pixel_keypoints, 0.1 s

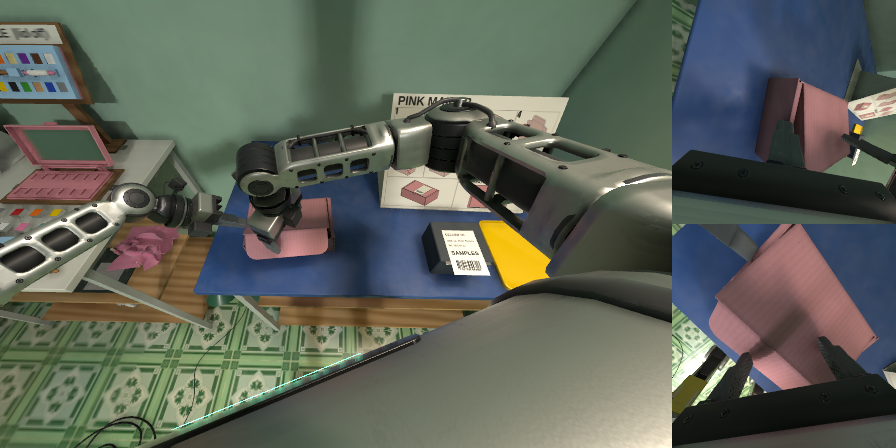R -113 15 514, 0 45 90, 41 -81 41, 90. L -240 -3 564, 61 16 78, 75 -42 -50, 0. Base. Head -19 55. Camera 1312, 0 -57 -82

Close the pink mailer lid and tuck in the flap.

R433443422434525434460464441 L353484509408497509403502508 B500500500 E500500
